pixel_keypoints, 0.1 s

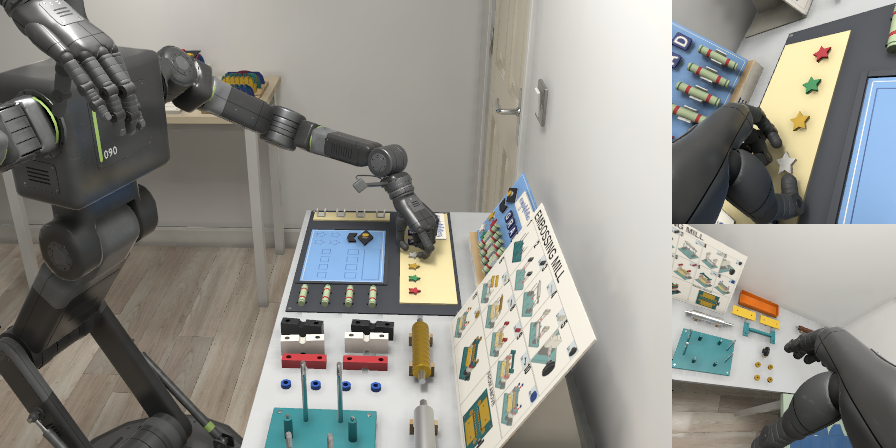R -287 -132 900, 2 90 44, 89 18 -41, 96, tips 15 -12 123, 21 106 124, 4 106 125, -13 107 122, -28 104 102. L 175 71 1703, 2 90 44, -64 -33 70, 19, tips 17 -23 107, 17 -71 108, 6 -44 74, -10 -40 66, -21 -39 59. Base. Camera 818, -2 -90 -44

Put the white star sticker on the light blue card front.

R244182500 L577476501569543503583554500t500500500i500500500m500500500r500499499l500500500 B500500500
